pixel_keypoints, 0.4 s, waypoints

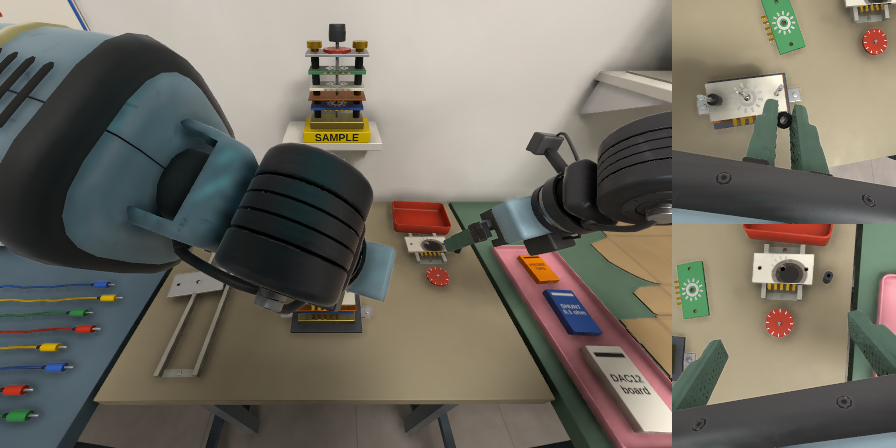R 242 21 396, -12 31 94, 96 -19 19, 108. L 16 69 332, 17 32 93, 94 22 -25, 13. Base. Head 0 43. Camera 442, 0 -73 -68

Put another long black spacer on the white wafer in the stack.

R716478501 L494524548518559537504553527
